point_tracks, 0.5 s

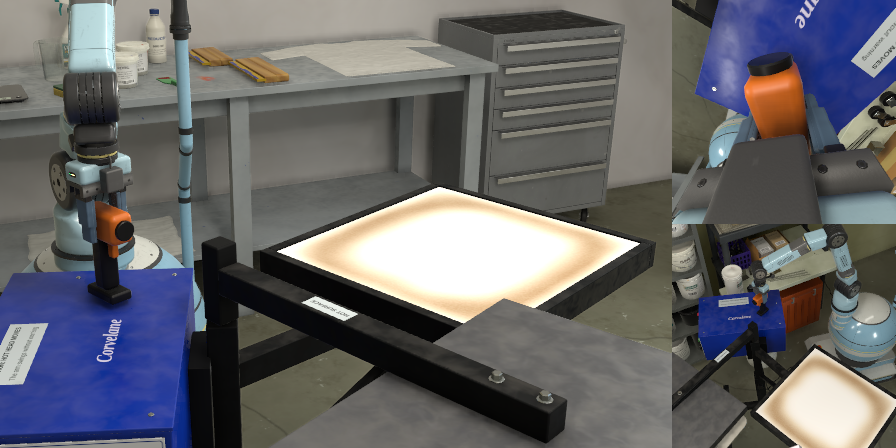R -383 10 1584, 0 93 37, -69 26 -68, 46. Camera 757, 1 -93 -37
0: (97.0, 159.5, 1.540)
1: (120.2, 223.5, 1.606)
2: (86.1, 234.2, 1.561)

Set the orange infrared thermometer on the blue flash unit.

0: (97.7, 164.1, 1.543)
1: (119.0, 228.4, 1.606)
2: (89.0, 238.0, 1.567)
